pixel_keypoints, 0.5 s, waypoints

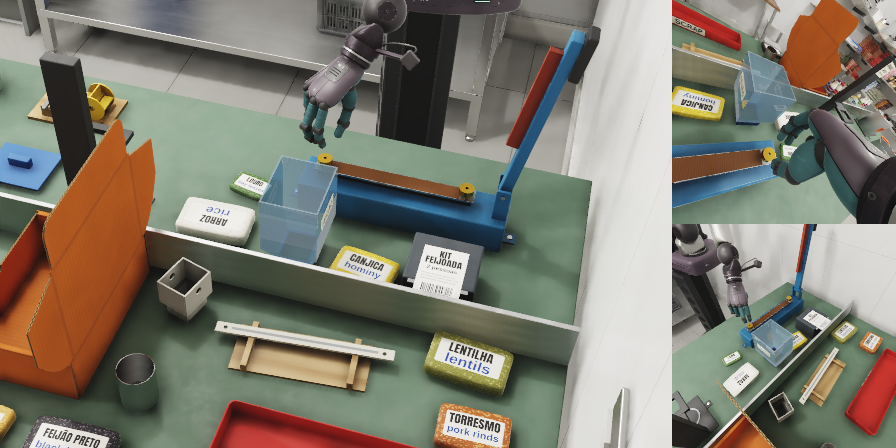R -12 -157 1683, -9 76 64, -76 36 -54, 29, tips 15 25 124, 24 69 125, 6 70 124, -10 40 65, -21 39 59. Base. Camera 2055, 4 -70 -71

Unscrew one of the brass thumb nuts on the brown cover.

R495298503506381500475380512t500496501i500503501m500503501r500500500l500500500 B500500500
